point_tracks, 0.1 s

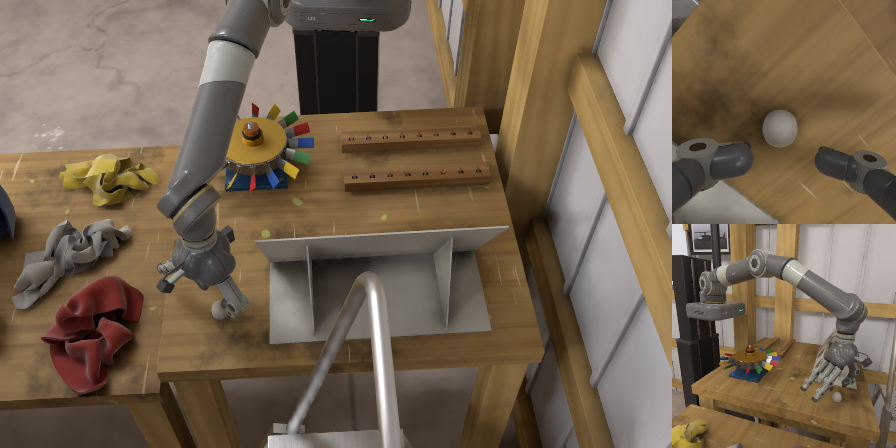R -228 138 1401, 3 63 78, -73 -52 45, 44, tips 0 -35 158, 30 122 159, 0 33 160, -30 124 157. Base. Camera 1217, -3 -63 -77
0: (204.6, 258.3, 1.308)
1: (226.2, 305.2, 1.387)
2: (204.2, 286.2, 1.416)
3: (0.000, -0.035, 0.158)
4: (0.030, 0.122, 0.159)
5: (0.000, 0.033, 0.160)
6: (-0.030, 0.124, 0.157)
base: (0.000, 0.000, 0.000)

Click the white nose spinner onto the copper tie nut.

0: (205.4, 260.5, 1.313)
1: (226.6, 307.4, 1.392)
2: (204.7, 288.4, 1.421)
4: (0.030, 0.126, 0.155)
6: (-0.030, 0.124, 0.158)
